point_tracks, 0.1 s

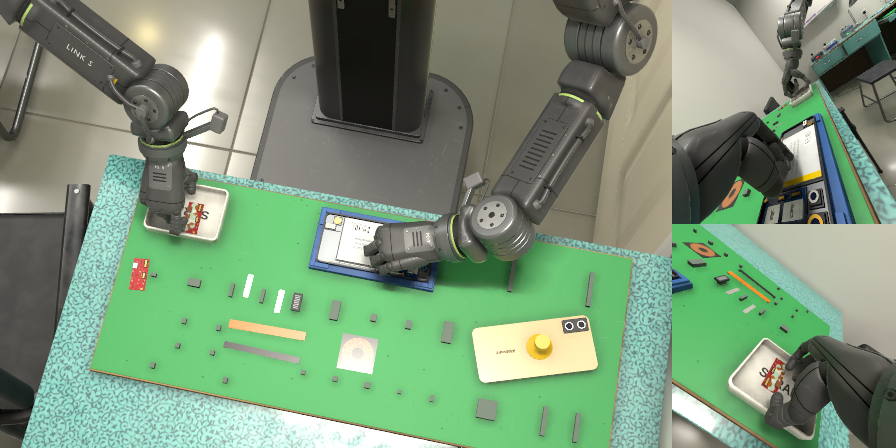R -213 -23 1538, 18 29 94, -20 95 -26, 21, tips 14 16 91, 14 61 92, 5 37 63, -9 34 56, -18 33 50. L 61 35 1498, -36 25 90, 93 3 37, 0, tips 17 -37 67, 14 -43 105, 5 -36 63, -8 -34 55, -19 -33 50. Base. Camera 1462, -3 -33 -94
0: (160.3, 179.5, 1.425)
1: (191.0, 193.6, 1.543)
2: (184.3, 220.2, 1.532)
3: (0.014, 0.016, 0.091)
4: (0.014, 0.061, 0.092)
5: (0.005, 0.037, 0.063)
6: (-0.009, 0.034, 0.056)
7: (-0.018, 0.033, 0.050)
10: (414.9, 226.3, 1.390)
11: (384.7, 247.7, 1.502)
12: (371.7, 247.5, 1.494)
13: (0.017, -0.037, 0.067)
14: (0.014, -0.043, 0.105)
15: (0.005, -0.036, 0.063)
16: (-0.008, -0.034, 0.055)
17: (-0.019, -0.033, 0.050)
base: (0.000, 0.000, 0.000)

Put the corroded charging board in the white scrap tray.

0: (157.0, 174.5, 1.405)
1: (188.1, 190.0, 1.523)
2: (181.7, 215.6, 1.513)
3: (0.014, 0.017, 0.090)
4: (0.014, 0.059, 0.091)
7: (-0.018, 0.033, 0.049)
10: (414.2, 227.4, 1.395)
11: (384.5, 248.6, 1.506)
12: (371.6, 248.4, 1.499)
13: (0.018, -0.037, 0.067)
14: (0.013, -0.046, 0.105)
17: (-0.019, -0.032, 0.051)
